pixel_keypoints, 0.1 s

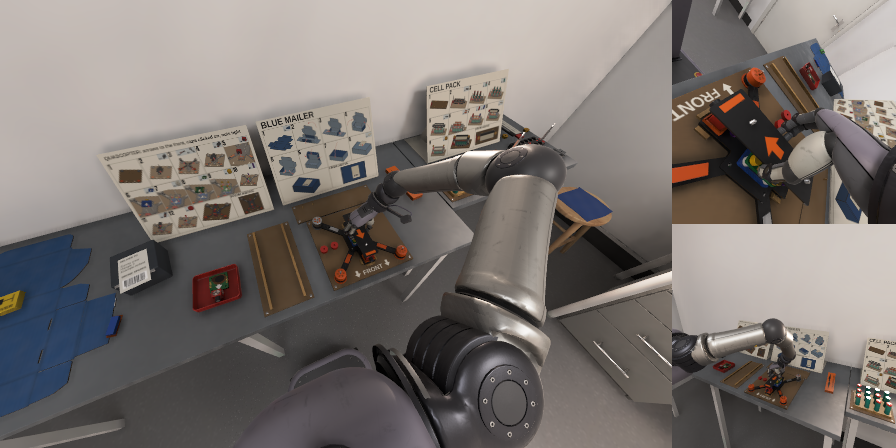R 73 28 719, -2 54 84, -93 30 -21, 45, tips 12 8 104, 20 65 106, 5 65 105, -9 35 49. Base. Head -22 55. Camera 665, 0 -57 -82

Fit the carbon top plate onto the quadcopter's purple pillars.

R526478500533506502511517499t500498500i500502500m500503500r500499501 B500500500
